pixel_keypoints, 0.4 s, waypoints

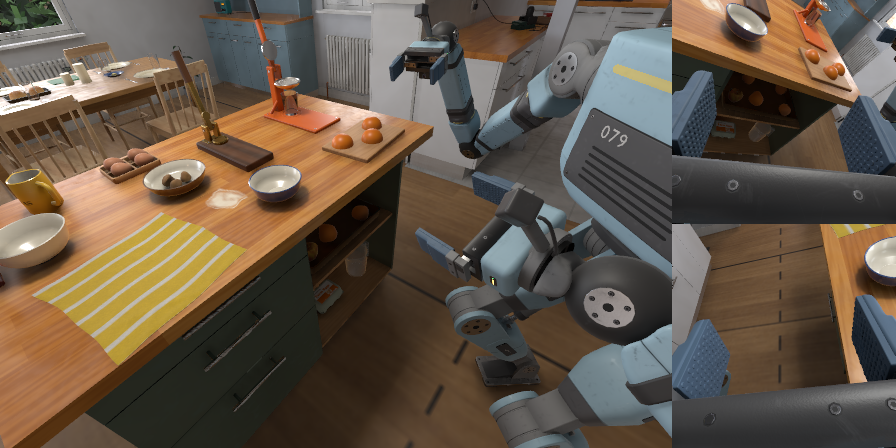R 186 -364 759, -55 73 -41, -79 -31 52, 94. L 151 -12 396, -56 -46 69, 72 -68 14, 94. Camera 894, -5 -76 -65

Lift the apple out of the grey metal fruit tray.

R583319529593381570550375554 L717562500
